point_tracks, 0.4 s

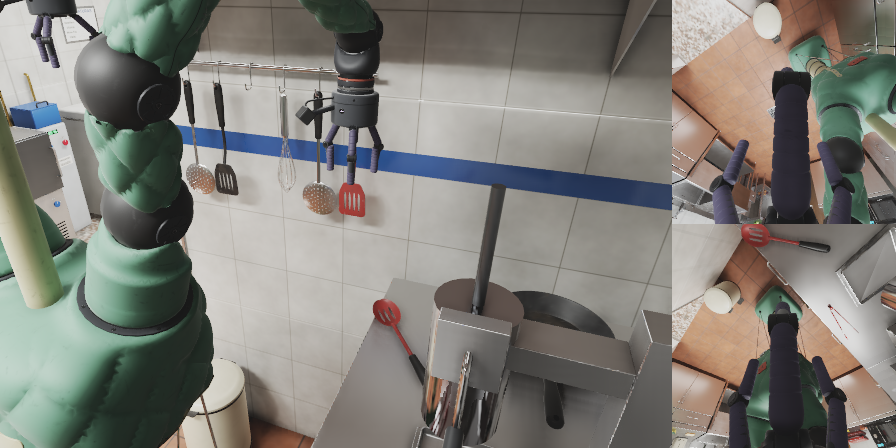R 29 -97 863, -3 91 42, 83 26 -49, 82. L -545 -325 942, 1 89 46, 93 16 -32, 102. Camera 762, 0 -89 -47
0: (353.7, 105.7, 0.812)
1: (328.0, 165.6, 0.888)
2: (374.7, 176.8, 0.838)
10: (49.1, -3.2, 0.886)
11: (89.2, 64.1, 0.922)
12: (44.3, 61.2, 0.961)

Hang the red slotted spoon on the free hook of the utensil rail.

0: (386.3, 159.5, 0.836)
1: (361.0, 213.4, 0.914)
2: (404.0, 227.8, 0.857)
10: (30.3, -4.0, 0.899)
11: (70.4, 62.5, 0.936)
12: (26.7, 59.2, 0.975)
